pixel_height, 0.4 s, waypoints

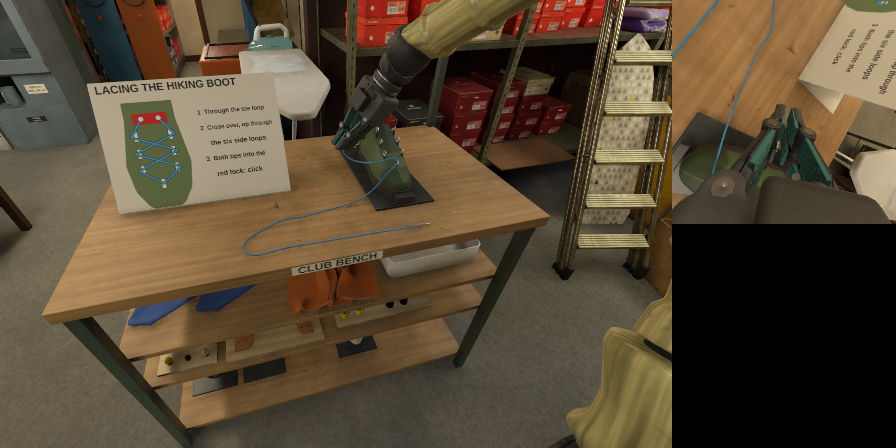R 21 316 691, -51 85 12, -49 -41 77, 5. Camera 470, 0 63 77, 100 0 0

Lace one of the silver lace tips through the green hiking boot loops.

R377148139505495505495
